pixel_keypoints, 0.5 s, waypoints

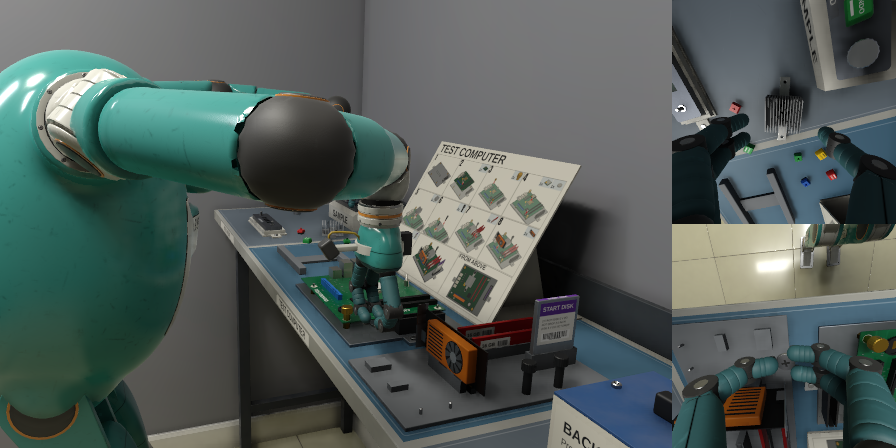R 56 142 790, -2 97 23, -32 -22 92, 10, tips 0 -14 129, 12 11 130, -12 14 131. L -6 -58 1481, -3 97 24, 100 3 2, 75, tips 0 47 145, 12 -46 146, -12 -46 147. Base. Camera 1223, 2 -97 -23

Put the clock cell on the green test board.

R518498635520611638511603625t500501499i500499499m500498499 L498397500516466500477465500t500500500i500501500m500500500 B500500500
